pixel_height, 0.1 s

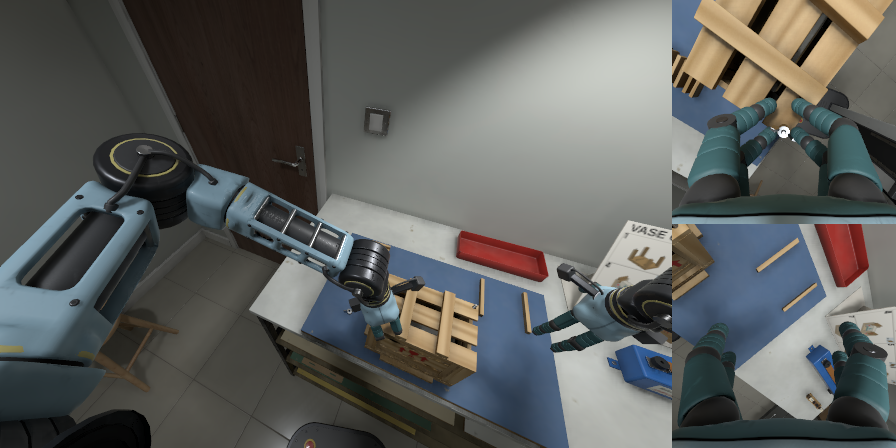R 464 468 194, 23 93 29, 79 -36 50, 112, tips 18 -66 131, 19 66 131, -19 66 131, -19 -66 131. L 103 519 213, 27 96 5, 19 0 -98, 14, tips 18 15 131, 19 -15 131, -19 -16 131, -19 16 132. Base. Camera 710, 0 72 69, 100 0 0

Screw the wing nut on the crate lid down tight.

Rt500501500i500499500m500499500r500500500 L383318191501522499499t500500500i500499500m500507498r500495498 B500500500
